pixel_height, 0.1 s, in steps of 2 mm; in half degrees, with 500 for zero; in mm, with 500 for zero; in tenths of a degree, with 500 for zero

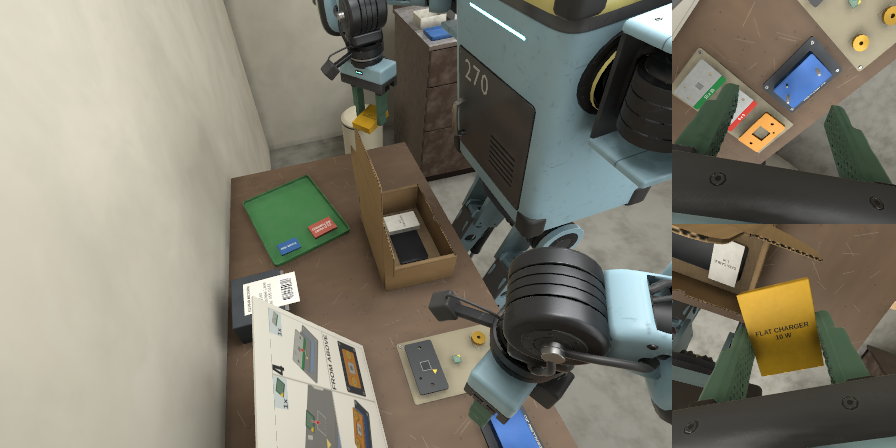R 29 423 702, 3 100 1, -72 1 70, 49. L 145 480 141, 1 100 -1, 74 0 67, 70. Base. Camera 1505, -8 74 67, 99 11 0

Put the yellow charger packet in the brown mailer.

R384133522499518505490 L497390512 B500500500
